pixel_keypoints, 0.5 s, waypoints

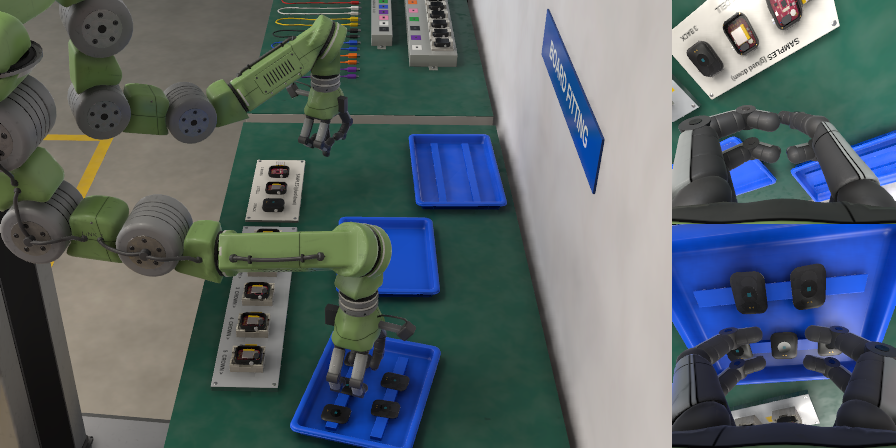R 35 248 1523, 1 83 55, -34 52 -78, 42, tips 18 -29 130, 18 29 131, -18 29 130, -18 -29 131. L -21 -156 2012, 0 83 55, 51 -48 71, 0, tips 0 0 147, 18 -11 108, -18 -11 108, -18 12 108. Base. Camera 1883, 0 -83 -55

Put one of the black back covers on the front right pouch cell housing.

R521664509527730508515765510t500500500i500500500m500500500r500500500 L489313500i500500500m500500500r500500500 B500500500
